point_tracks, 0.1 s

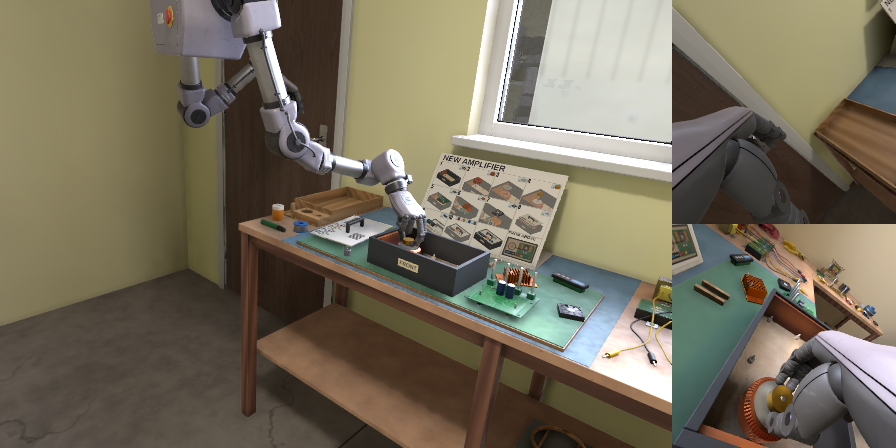R 210 43 1331, -7 94 33, 61 30 -74, 32, tips 14 22 124, 23 70 126, 5 69 125, -12 43 55, -28 40 51. L -184 -430 1773, -7 94 32, -83 13 -55, 96, tips 15 12 123, 26 -105 124, 5 -106 125, -16 -106 122, -40 -102 103. Base. Camera 536, 7 -94 -32
0: (413.9, 197.8, 1.291)
1: (402.0, 235.2, 1.350)
2: (415.3, 241.2, 1.311)
3: (0.014, 0.022, 0.124)
4: (0.023, 0.070, 0.126)
5: (0.005, 0.069, 0.125)
6: (-0.012, 0.043, 0.055)
7: (-0.028, 0.040, 0.051)
10: (287.7, 77.0, 1.735)
11: (272.9, 109.9, 1.742)
12: (299.8, 110.0, 1.805)
13: (0.015, 0.012, 0.123)
14: (0.026, -0.105, 0.124)
15: (0.005, -0.106, 0.125)
16: (-0.016, -0.106, 0.122)
17: (-0.040, -0.102, 0.103)
base: (0.000, 0.000, 0.000)

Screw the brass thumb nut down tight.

0: (413.7, 197.8, 1.291)
1: (399.7, 236.3, 1.340)
2: (417.6, 240.1, 1.321)
3: (0.014, 0.023, 0.124)
4: (0.022, 0.070, 0.126)
6: (-0.012, 0.041, 0.061)
7: (-0.028, 0.039, 0.055)
10: (287.6, 77.0, 1.734)
11: (272.8, 109.9, 1.741)
12: (299.7, 110.1, 1.805)
